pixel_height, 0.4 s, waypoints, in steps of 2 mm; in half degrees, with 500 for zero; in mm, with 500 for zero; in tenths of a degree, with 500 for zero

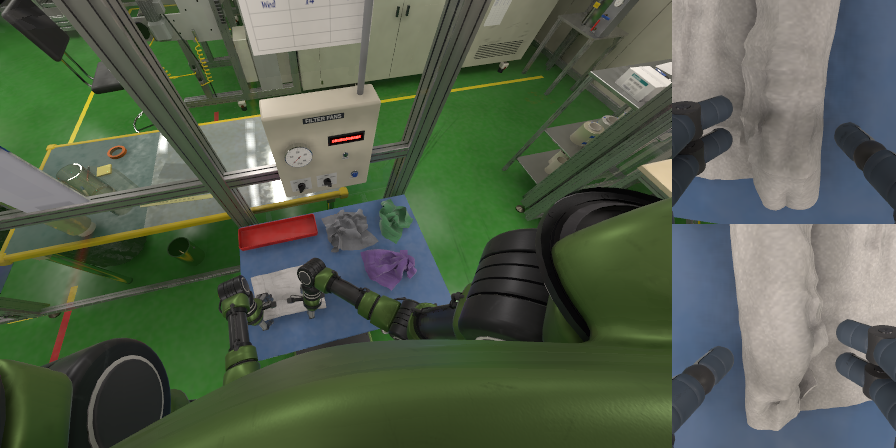R -115 965 158, -24 97 6, -23 -11 97, 65, tips 0 -41 146, 12 41 147, -12 41 147. L -263 967 123, 19 97 16, 23 11 -97, 65, tips 0 42 146, 12 -40 147, -12 -41 147. Base. Camera 1823, 0 88 47, 100 0 0

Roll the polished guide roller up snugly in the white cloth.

R306299442509500502501t500501500i500500500m500500500 L267309441510500503501t500500500i500500499m500500500 B500500500
